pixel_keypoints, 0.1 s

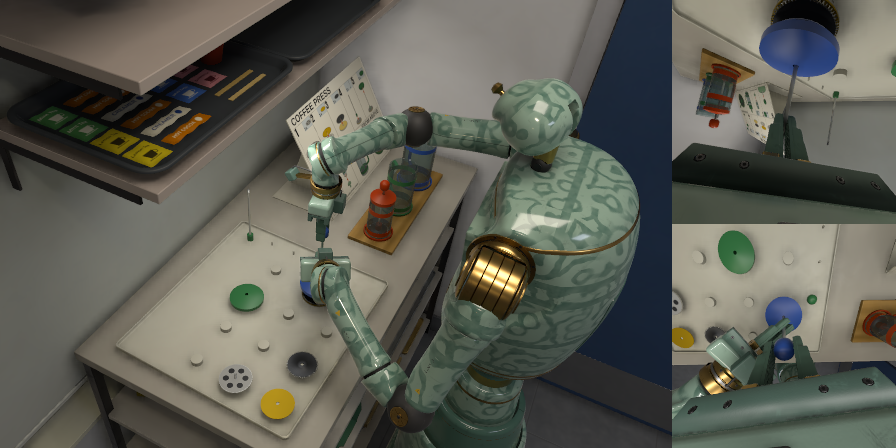R -31 17 1397, -7 74 67, 25 -64 73, 25. L -35 79 1455, -11 -23 97, -99 1 -11, 5. Base. Camera 1165, 6 -75 -66

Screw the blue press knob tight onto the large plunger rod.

R489451501480516504491505497 L489570500480547501487547500 B500500500
